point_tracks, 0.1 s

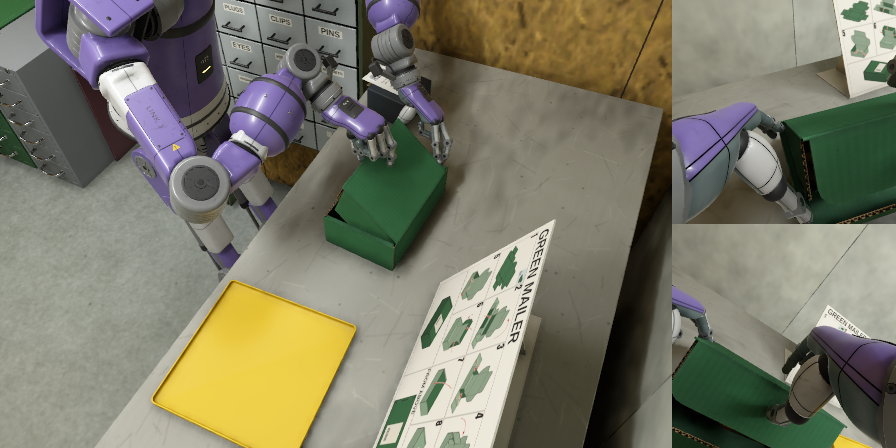R 77 -127 1069, 27 72 64, 79 21 -57, 31, tips 14 15 124, 15 77 125, 6 44 74, -10 40 66. L 168 -157 1192, -18 85 49, -88 -36 31, 96, tips 16 12 123, 24 -107 124, 6 -107 126, -10 -40 66. Base. Camera 914, -5 -63 -77
0: (359.8, 103.6, 0.992)
1: (364.1, 155.2, 1.083)
2: (386.1, 159.0, 1.054)
3: (0.014, 0.015, 0.124)
4: (0.015, 0.077, 0.125)
5: (0.006, 0.044, 0.074)
6: (-0.010, 0.040, 0.066)
10: (427.9, 95.6, 1.133)
11: (388.6, 141.2, 1.209)
12: (438.7, 158.6, 1.174)
13: (0.016, 0.012, 0.123)
14: (0.024, -0.107, 0.124)
15: (0.006, -0.107, 0.126)
16: (-0.010, -0.040, 0.066)
base: (0.000, 0.000, 0.000)

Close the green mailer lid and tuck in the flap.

0: (353.9, 108.3, 1.010)
1: (366.5, 160.4, 1.092)
2: (380.4, 161.8, 1.071)
3: (0.016, 0.023, 0.124)
4: (0.015, 0.076, 0.125)
10: (426.6, 99.8, 1.143)
11: (389.7, 145.5, 1.219)
12: (436.3, 161.3, 1.185)
13: (0.011, 0.004, 0.124)
14: (0.023, -0.109, 0.123)
15: (0.006, -0.106, 0.126)
16: (-0.010, -0.040, 0.067)
